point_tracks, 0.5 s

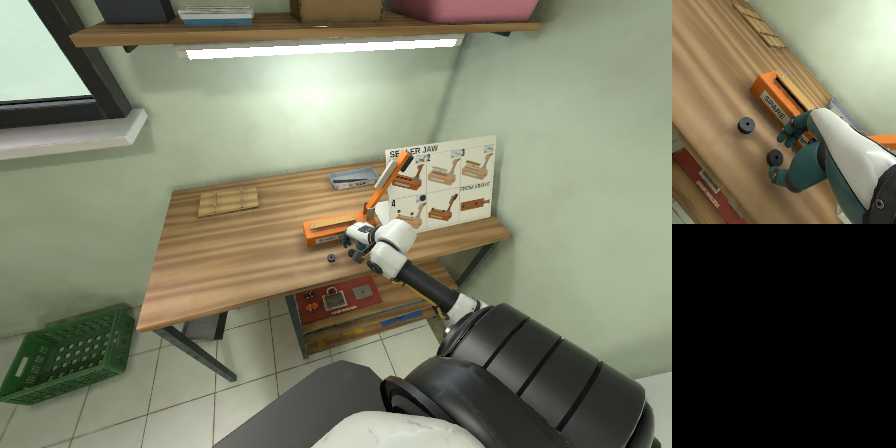R 53 82 770, -11 59 80, -59 -69 43, 37, tips 15 21 125, 24 73 126, 6 73 126, -10 40 66, -22 39 60. Base. Head -34 45. Camera 1449, 2 -68 -73
0: (358.5, 227.0, 0.674)
1: (357.1, 255.1, 0.758)
2: (346.2, 242.2, 0.782)
3: (0.015, 0.021, 0.125)
4: (0.024, 0.073, 0.126)
5: (0.006, 0.073, 0.126)
6: (-0.010, 0.040, 0.066)
7: (-0.022, 0.039, 0.060)
base: (0.000, 0.000, 0.000)
head: (-0.595, 0.787)

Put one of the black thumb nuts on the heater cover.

0: (358.0, 230.2, 0.684)
1: (356.0, 256.7, 0.769)
2: (346.7, 245.5, 0.790)
3: (0.015, 0.027, 0.125)
4: (0.024, 0.066, 0.126)
5: (0.006, 0.067, 0.126)
6: (-0.010, 0.041, 0.065)
7: (-0.021, 0.039, 0.060)
head: (-0.592, 0.788)
